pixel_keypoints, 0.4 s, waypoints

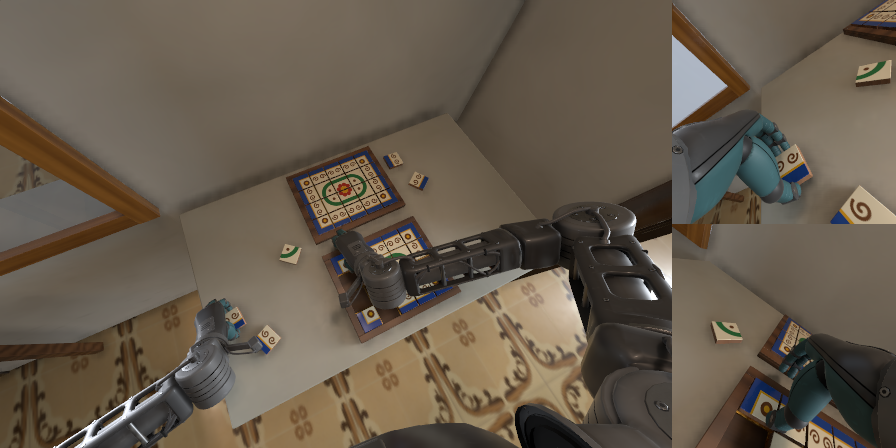R 24 84 702, -5 30 95, -42 -87 25, 58, tips 15 10 124, 24 84 126, 6 83 125, -10 40 66. L -265 243 654, -1 39 92, 55 77 -32, 46, tips 15 -15 124, 24 -76 125, 6 -76 125, -10 -40 60. Base. Head -19 67. Camera 733, 0 -39 -92

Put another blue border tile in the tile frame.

R526483537527527528514486532t500500500i500500500m500500500r500500500 L399628467421649474412621469t500492499i500504500m500504499r500499499 B500500500
